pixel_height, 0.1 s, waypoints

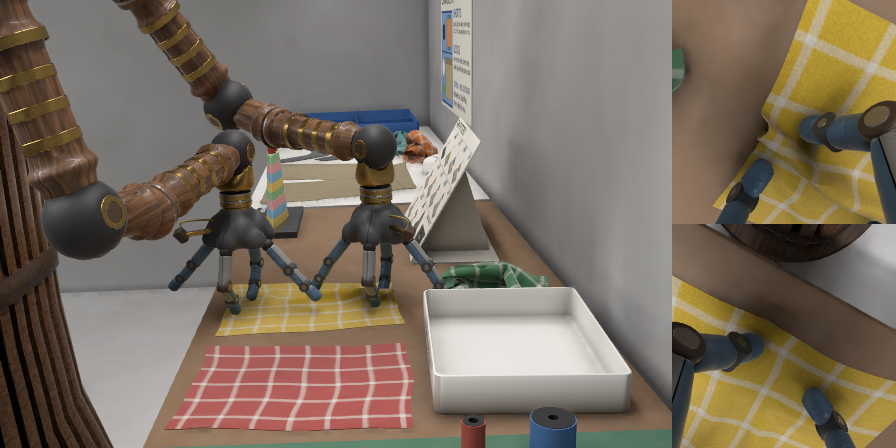R -198 504 1378, 0 100 0, 30 0 95, 54, tips 0 -37 179, 147 0 157, 0 37 179, -146 0 158. L 61 505 1381, 0 100 0, -30 0 -95, 38, tips 0 30 177, 129 0 171, 0 -27 176, -129 0 170. Base. Camera 522, -1 26 97, 100 4 0

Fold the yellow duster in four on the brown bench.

R243298017500499500505t500498501i499500500m500503502r500500500 L378292017500502500502t500500500i506500495m500499500r498500498 B500500500
